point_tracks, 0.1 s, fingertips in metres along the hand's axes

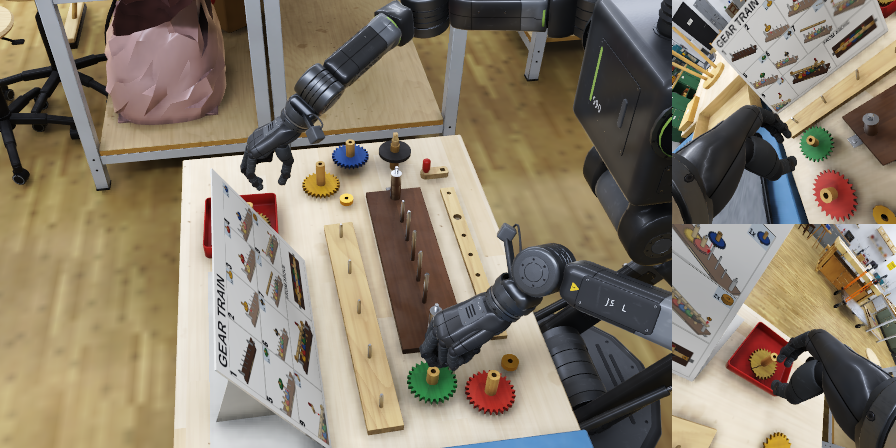R -130 -86 1458, 1 71 70, -99 10 -8, 29, tips 15 25 124, 24 69 125, 6 69 125, -10 41 65, -22 39 59. L 181 202 1138, 2 72 70, 99 -10 8, 29, tips 15 -25 124, 24 -68 126, 6 -69 125, -10 -40 66, -21 -39 60. Base. Camera 1084, -2 -72 -70
0: (264.6, 130.8, 1.374)
1: (281.6, 178.4, 1.460)
2: (256.9, 180.6, 1.456)
3 thumb: (0.015, 0.025, 0.124)
4 index: (0.024, 0.069, 0.125)
5 middle: (0.006, 0.069, 0.125)
6 ring: (-0.010, 0.041, 0.065)
7 little: (-0.022, 0.039, 0.059)
10: (460.0, 304.0, 1.055)
11: (467.9, 351.9, 1.140)
12: (437.0, 355.7, 1.137)
13 thumb: (0.015, -0.025, 0.124)
14 index: (0.024, -0.068, 0.126)
15 middle: (0.006, -0.069, 0.125)
16 ring: (-0.010, -0.040, 0.066)
17 little: (-0.021, -0.039, 0.060)
base: (0.000, 0.000, 0.000)

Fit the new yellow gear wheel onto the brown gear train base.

0: (275.2, 130.4, 1.376)
1: (292.0, 177.9, 1.461)
2: (267.5, 180.3, 1.458)
4 index: (0.024, 0.068, 0.125)
6 ring: (-0.010, 0.041, 0.066)
7 little: (-0.021, 0.039, 0.058)
10: (459.9, 303.9, 1.055)
11: (468.0, 351.8, 1.140)
12: (437.0, 355.6, 1.137)
15 middle: (0.006, -0.068, 0.125)
